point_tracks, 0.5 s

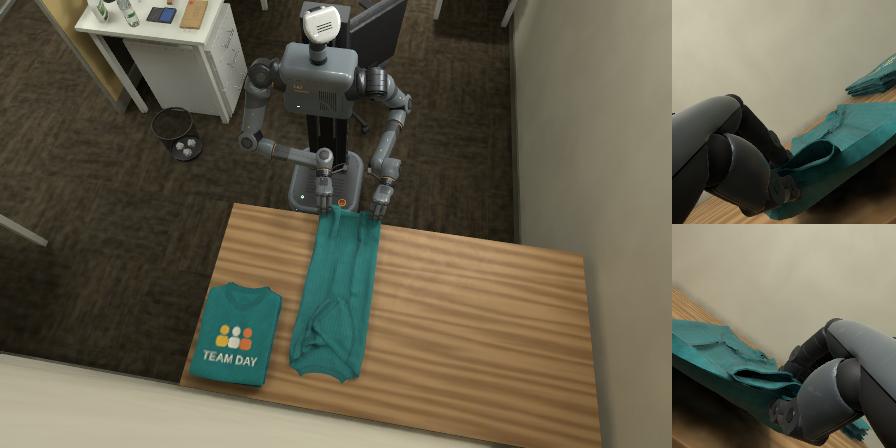R -37 -58 1650, -1 91 41, -4 41 -91, 2, tips 18 38 121, 24 56 123, 6 58 124, -13 53 121. L 152 -31 1635, -23 88 42, 20 -38 90, 1, tips 16 -35 124, 24 -52 125, 6 -52 125, -13 -48 122. Base. Camera 1557, 0 -41 -91
0: (326.1, 181.6, 1.601)
1: (326.4, 208.2, 1.660)
2: (326.1, 210.2, 1.640)
3: (0.018, 0.038, 0.121)
4: (0.024, 0.056, 0.123)
5: (0.006, 0.058, 0.124)
6: (-0.013, 0.053, 0.121)
10: (379.9, 188.9, 1.585)
11: (372.1, 214.6, 1.644)
12: (371.5, 216.4, 1.626)
13: (0.016, -0.035, 0.124)
14: (0.024, -0.052, 0.125)
15: (0.006, -0.052, 0.125)
16: (-0.013, -0.048, 0.122)
base: (0.000, 0.000, 0.000)

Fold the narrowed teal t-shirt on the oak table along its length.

0: (325.1, 182.6, 1.561)
1: (325.6, 208.2, 1.631)
2: (325.3, 210.5, 1.614)
3: (0.019, 0.047, 0.118)
4: (0.024, 0.050, 0.121)
5: (0.006, 0.055, 0.123)
10: (379.9, 190.1, 1.547)
11: (372.3, 214.8, 1.617)
12: (371.5, 217.0, 1.600)
13: (0.021, -0.072, 0.106)
14: (0.022, -0.029, 0.114)
15: (0.006, -0.041, 0.119)
16: (-0.012, -0.047, 0.121)
